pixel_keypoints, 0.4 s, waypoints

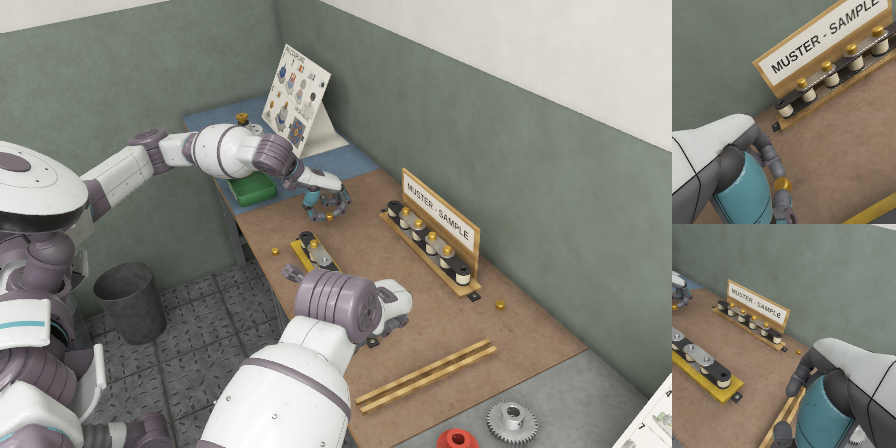R 64 188 879, -6 68 73, 77 -44 47, 21, tips 24 29 134, 25 87 135, 9 54 93. L -17 -17 1415, 11 80 58, -90 32 -28, 5, tips 24 -39 133, 27 -74 135, 9 -54 84. Base. Camera 1693, -10 -81 -58

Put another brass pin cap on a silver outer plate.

R545603500529673501544657498t500500500i500500500m500500500 L483445422487506426493503425t501494498i501504498m500499496 B500500500
